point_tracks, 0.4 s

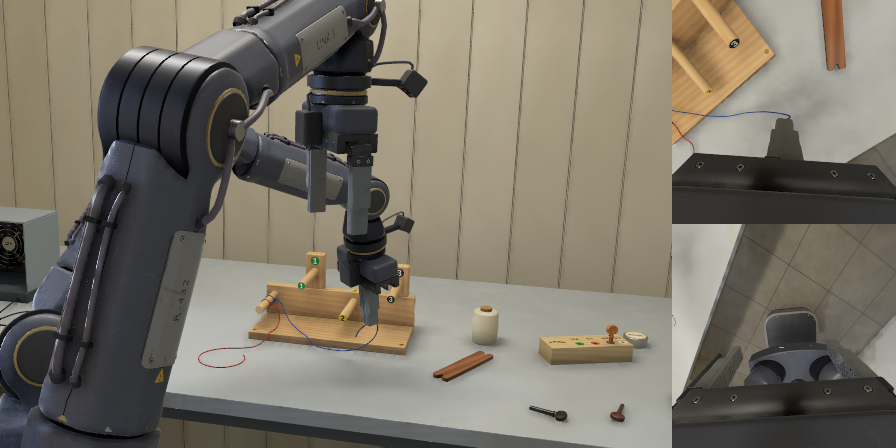R 0 -14 892, -3 98 22, 38 21 -90, 110. L 58 156 1335, 8 91 41, 55 30 -78, 0. Camera 1347, 2 -98 -22
0: (337.5, 103.2, 0.866)
1: (314.3, 200.2, 0.951)
2: (358.0, 223.1, 0.833)
10: (365.1, 252.1, 1.286)
11: (373.0, 318.3, 1.327)
12: (366.0, 313.7, 1.343)

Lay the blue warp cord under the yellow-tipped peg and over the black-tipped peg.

0: (337.4, 102.7, 0.866)
1: (314.4, 199.7, 0.950)
2: (358.0, 222.6, 0.833)
10: (373.8, 237.2, 1.288)
11: (385.1, 300.3, 1.338)
12: (375.4, 297.0, 1.350)
